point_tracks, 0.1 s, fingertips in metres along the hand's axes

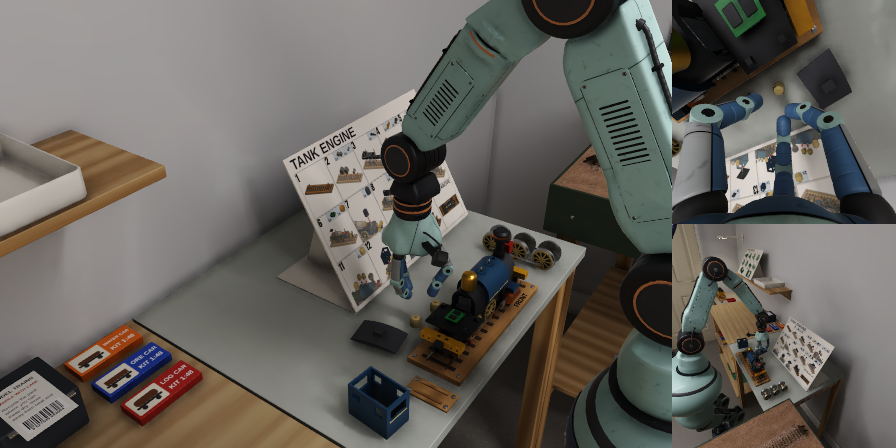R 126 108 1092, 4 85 52, -99 -3 14, 21, tips 0 -36 147, 9 5 147, -9 5 147. Base. Camera 744, -3 -85 -52
0: (410.8, 226.6, 1.029)
1: (421.6, 287.4, 1.089)
2: (397.3, 286.3, 1.095)
3 thumb: (0.000, -0.036, 0.147)
4 index: (0.009, 0.005, 0.147)
5 middle: (-0.009, 0.005, 0.147)
base: (0.000, 0.000, 0.000)

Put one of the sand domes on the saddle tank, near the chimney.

0: (410.8, 239.9, 1.044)
1: (420.9, 299.8, 1.103)
2: (397.1, 298.4, 1.109)
